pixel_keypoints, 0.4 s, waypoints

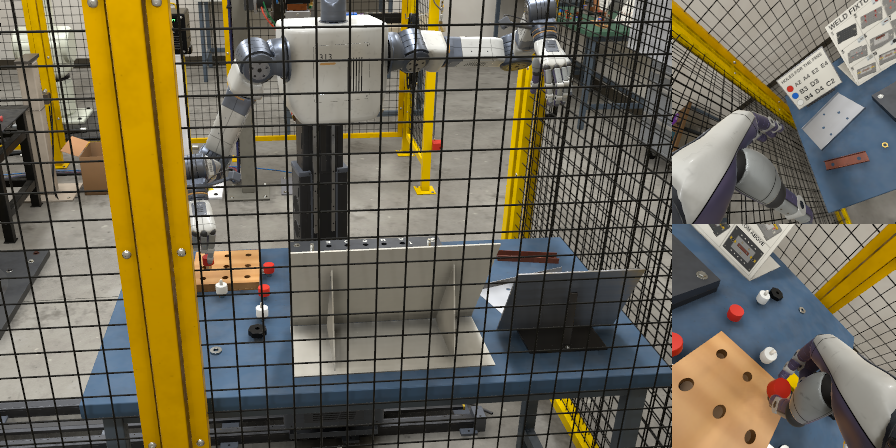R -314 78 1814, 0 91 42, 26 40 -88, 11, tips 15 28 124, 15 64 125, 6 45 63, -10 42 56, -22 42 51. L 528 -329 1872, 0 91 41, -16 -41 90, 96, tips 15 12 123, 21 -106 124, 4 -106 125, -13 -107 122, -28 -104 102. Base. Camera 910, 0 -91 -42

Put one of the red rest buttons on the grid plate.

R411473496413537494415542499t502523492i504477492m500500500r500501499l501499500 L710236500695298500714315500 B500500500
